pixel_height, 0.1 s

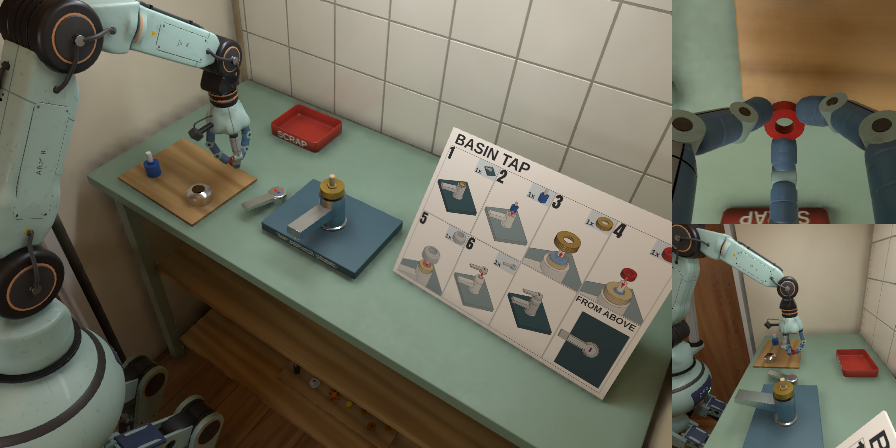R -228 757 998, 1 100 0, -40 0 92, 19, tips 0 -17 146, 15 9 146, -16 9 146. Base. Camera 823, 0 69 72, 100 0 0

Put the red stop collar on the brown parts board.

R234162054500500500484t500510496i488493494m513492493
